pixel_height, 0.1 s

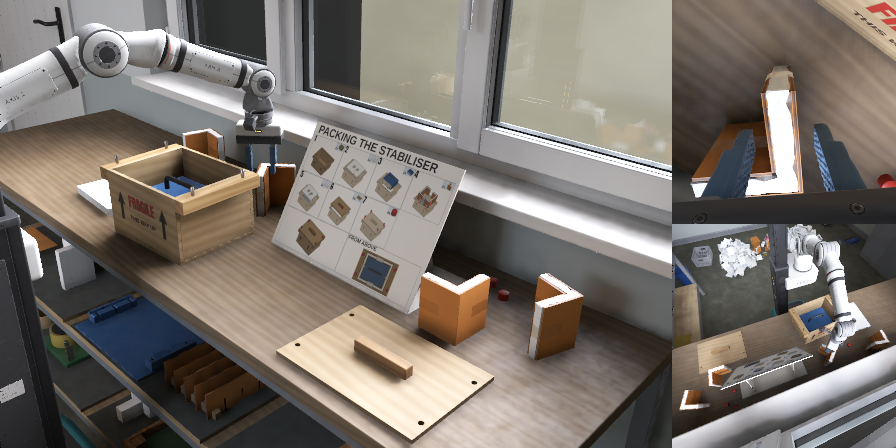R -183 644 1647, 0 100 0, -100 0 7, 46. Base. Camera 758, 0 44 90, 100 -1 0

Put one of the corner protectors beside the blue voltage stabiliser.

R261168114500500500460 B500500500
